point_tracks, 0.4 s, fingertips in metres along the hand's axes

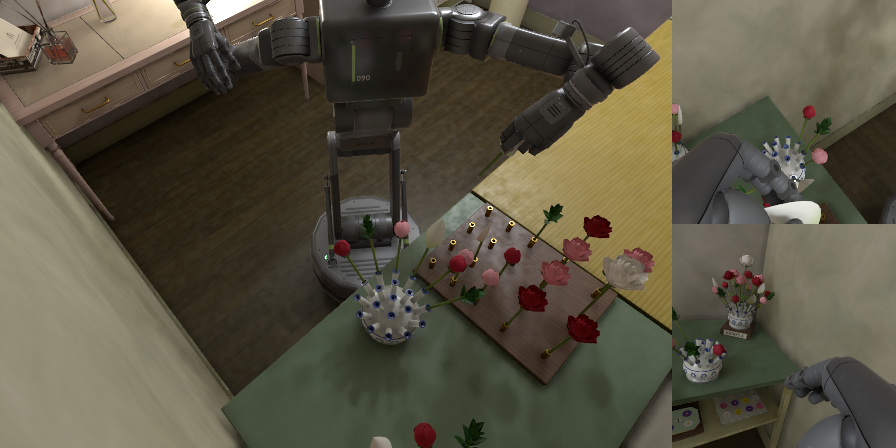R -261 -372 1067, 49 66 57, -4 67 -74, 96, tips 15 -12 123, 21 106 124, 4 106 125, -13 107 122, -28 104 102. L 345 -162 838, -8 29 95, 83 -51 22, 5, tips 15 -34 124, 24 -53 125, 6 -55 125, -10 -42 56, -22 -42 51. Base. Camera 1092, -3 -55 -83
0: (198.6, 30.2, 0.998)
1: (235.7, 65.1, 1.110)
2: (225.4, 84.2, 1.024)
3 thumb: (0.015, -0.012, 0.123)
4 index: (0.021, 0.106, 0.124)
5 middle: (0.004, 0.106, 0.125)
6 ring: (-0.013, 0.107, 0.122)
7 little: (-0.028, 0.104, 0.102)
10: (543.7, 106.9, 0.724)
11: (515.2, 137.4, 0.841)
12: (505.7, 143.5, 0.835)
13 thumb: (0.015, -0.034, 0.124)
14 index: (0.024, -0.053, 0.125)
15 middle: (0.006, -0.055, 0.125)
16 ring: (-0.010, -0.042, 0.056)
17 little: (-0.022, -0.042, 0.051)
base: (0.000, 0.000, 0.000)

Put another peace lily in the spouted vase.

0: (199.1, 30.3, 0.997)
1: (236.1, 65.2, 1.109)
2: (225.9, 84.4, 1.023)
10: (544.5, 107.5, 0.724)
11: (514.9, 138.4, 0.840)
12: (507.4, 143.2, 0.836)
13 thumb: (0.016, -0.041, 0.122)
14 index: (0.023, -0.049, 0.123)
15 middle: (0.006, -0.052, 0.124)
16 ring: (-0.011, -0.042, 0.056)
base: (0.056, -0.018, 0.000)
